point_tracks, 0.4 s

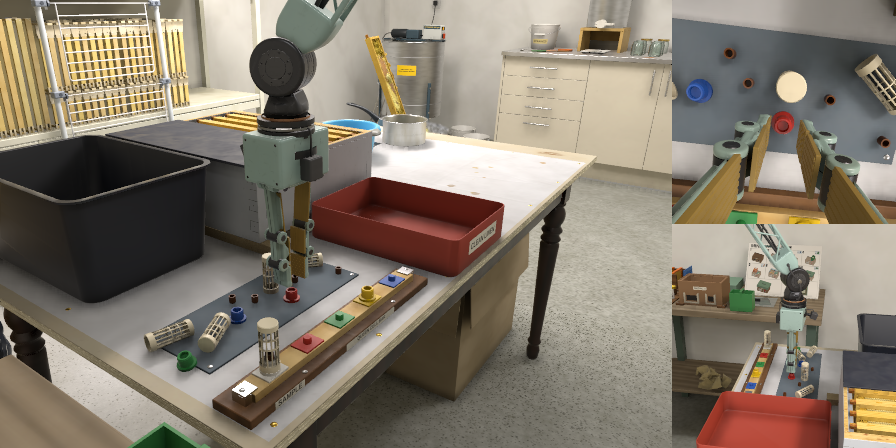R -78 75 950, 0 93 37, 61 -30 74, 31. Camera 1250, 0 -93 -37
0: (287.9, 201.2, 0.905)
1: (280.2, 271.9, 0.931)
2: (299.8, 261.4, 0.969)

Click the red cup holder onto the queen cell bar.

0: (287.9, 213.2, 0.912)
1: (279.7, 282.9, 0.938)
2: (299.2, 272.2, 0.976)
